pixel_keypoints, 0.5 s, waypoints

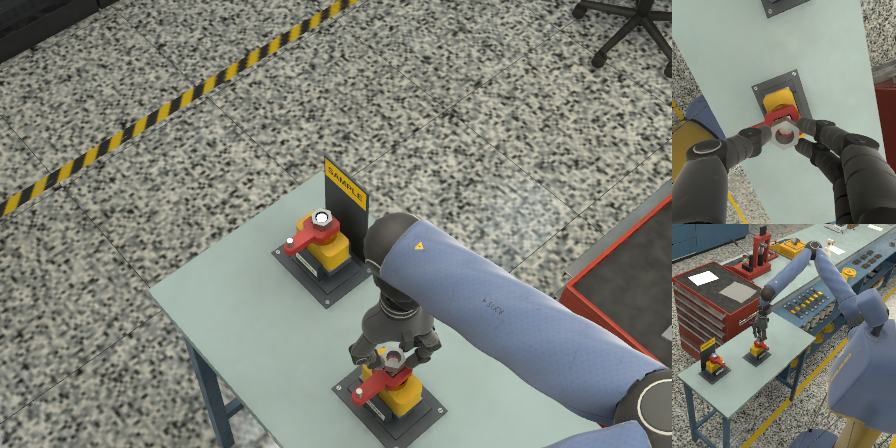R 94 216 1438, 0 56 83, 95 -25 16, 29, tips 0 -26 176, 15 26 177, -15 25 178. Camera 1496, 0 -56 -83

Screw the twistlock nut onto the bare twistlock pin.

R560649506546704506566694505t500513495i500491497m500489497
